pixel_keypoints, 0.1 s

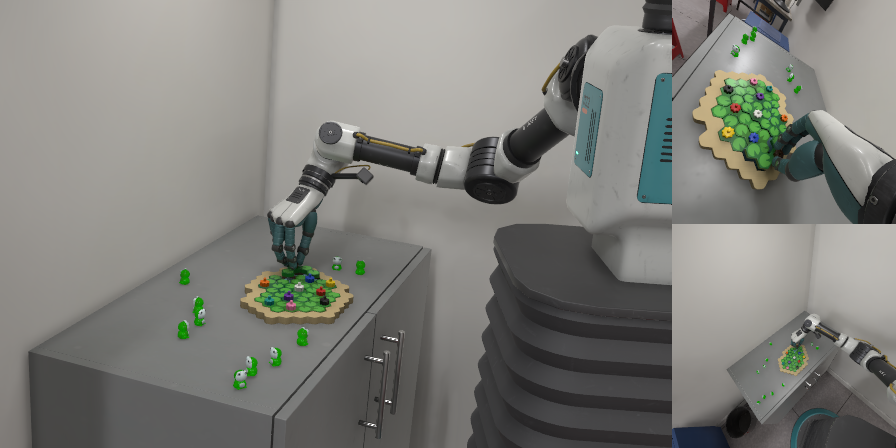R -79 67 1623, -8 96 26, -65 15 -75, 9, tips 16 33 125, 24 57 126, 7 57 125, -10 43 56, -22 42 51. Base. Camera 607, 7 -95 -31

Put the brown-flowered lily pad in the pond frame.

R462465501461555499454558503t501511497i498492497m500497499r500500500l501499500 B500500500
